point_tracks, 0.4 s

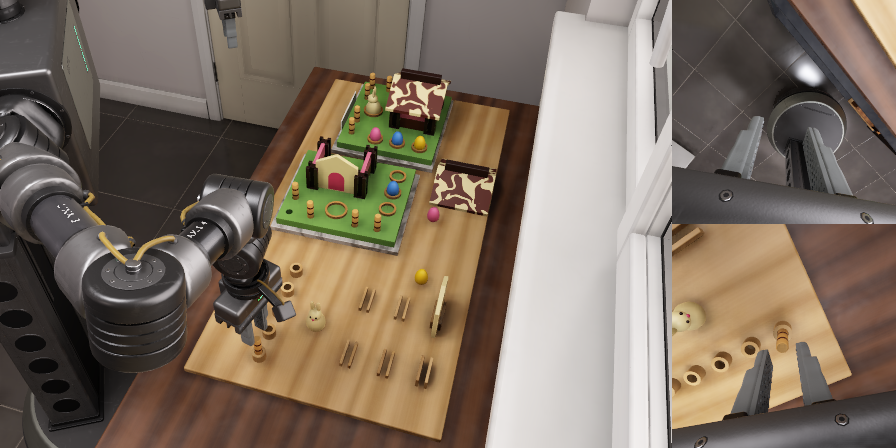R -132 172 1095, 0 69 73, -53 62 -58, 24. L -232 -411 1483, 0 69 73, 29 70 -66, 40. Camera 1006, 0 -69 -73
0: (246.3, 283.1, 1.008)
1: (261.3, 319.5, 1.108)
2: (244.9, 339.0, 1.082)
10: (222.9, -16.3, 1.396)
11: (231.8, 42.5, 1.464)
12: (226.8, 28.4, 1.503)

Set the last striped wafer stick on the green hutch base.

0: (249.1, 294.0, 1.028)
1: (263.6, 328.8, 1.128)
2: (247.6, 348.2, 1.102)
10: (223.0, -16.3, 1.396)
11: (231.9, 42.6, 1.464)
12: (226.9, 28.5, 1.503)
